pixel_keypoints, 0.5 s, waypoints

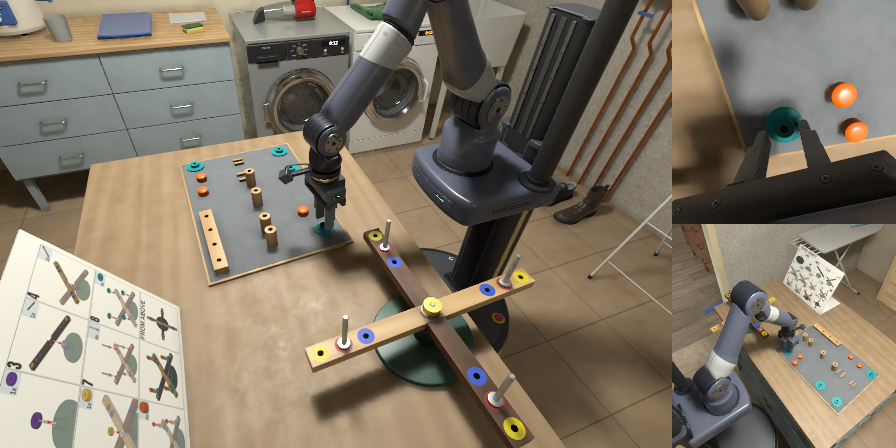R -27 -12 894, -2 74 67, -49 -59 63, 36. Base. Camera 636, 2 -74 -67

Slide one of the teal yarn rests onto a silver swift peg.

R488438512
